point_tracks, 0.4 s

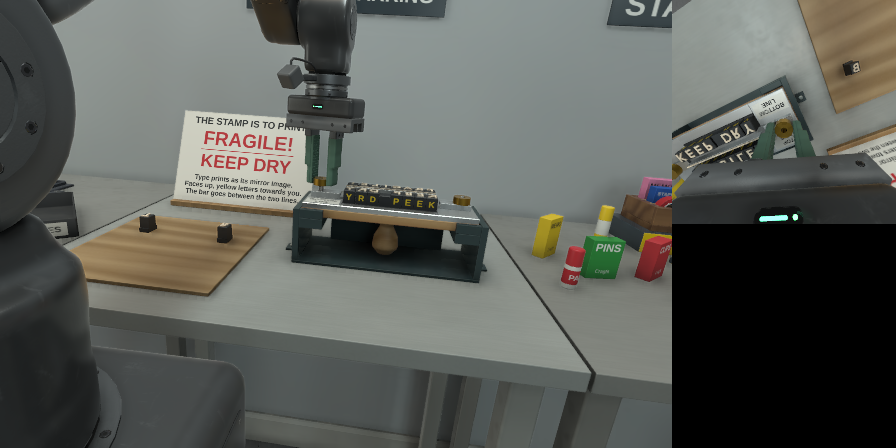R -22 -75 658, -6 95 30, -88 -19 43, 24. Base. Camera 251, 6 -95 -31
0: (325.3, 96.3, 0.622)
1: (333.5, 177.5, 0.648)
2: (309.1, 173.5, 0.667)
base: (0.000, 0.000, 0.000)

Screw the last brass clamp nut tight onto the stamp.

0: (325.1, 100.5, 0.624)
1: (331.6, 180.9, 0.651)
2: (310.7, 177.4, 0.668)
